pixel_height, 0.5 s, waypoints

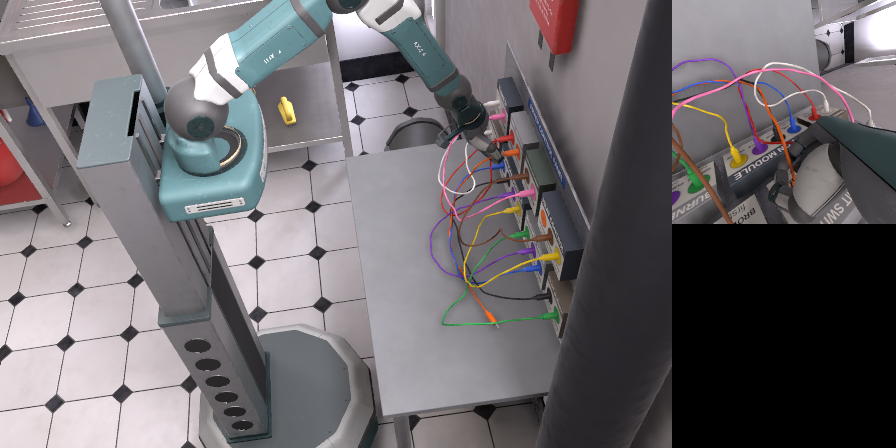R 228 1120 1075, 62 65 -44, -9 61 79, 0, tips 18 37 107, 20 50 108, 7 43 75. Camera 1359, -10 76 64, 99 13 0

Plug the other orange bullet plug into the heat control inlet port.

R485161251500499501500t500507500i500498499m500500500
